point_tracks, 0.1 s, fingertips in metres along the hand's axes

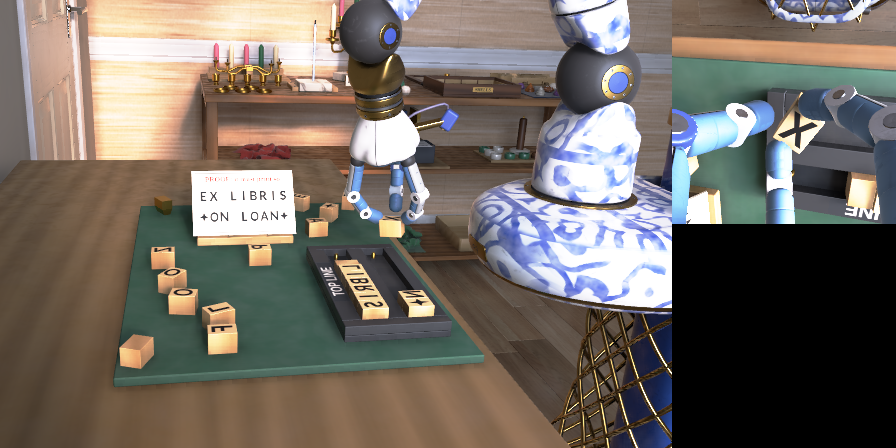R 78 -17 985, 15 84 53, -28 55 -79, 24, tips 0 -16 143, 20 7 145, -21 8 145. Base. Camera 377, 5 -95 -32
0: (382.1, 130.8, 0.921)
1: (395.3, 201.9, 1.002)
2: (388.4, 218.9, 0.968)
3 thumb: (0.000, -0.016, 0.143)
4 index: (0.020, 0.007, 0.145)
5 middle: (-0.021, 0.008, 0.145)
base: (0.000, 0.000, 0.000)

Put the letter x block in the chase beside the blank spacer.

0: (366.9, 137.4, 0.894)
1: (371.0, 211.5, 0.973)
2: (371.9, 223.5, 0.949)
3 thumb: (0.000, -0.016, 0.144)
4 index: (0.011, 0.006, 0.142)
5 middle: (-0.011, 0.007, 0.142)
